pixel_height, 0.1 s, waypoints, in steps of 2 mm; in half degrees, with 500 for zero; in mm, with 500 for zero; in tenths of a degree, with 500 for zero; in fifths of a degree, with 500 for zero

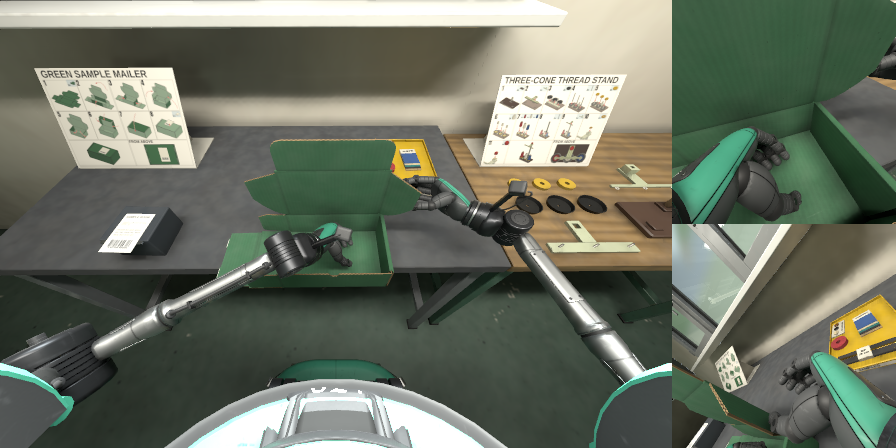R 162 381 371, -99 13 -1, -1 -2 100, 39, tips 14 22 124, 21 75 126, 4 75 126, -12 76 121, -27 78 109. L 29 496 284, 53 85 -4, 0 -5 -100, 44, tips 15 -17 125, 21 -76 126, 4 -77 126, -13 -76 121, -28 -78 110. Base. Head 0 47. Camera 1305, 0 80 60, 100 0 0

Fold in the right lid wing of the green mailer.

R387200462500500499489t501509499i500493499m500497499r500496500l500496500 L346253401497500501499t500501500i500500500m500499500r497491502l499500500 B500500500 E500500
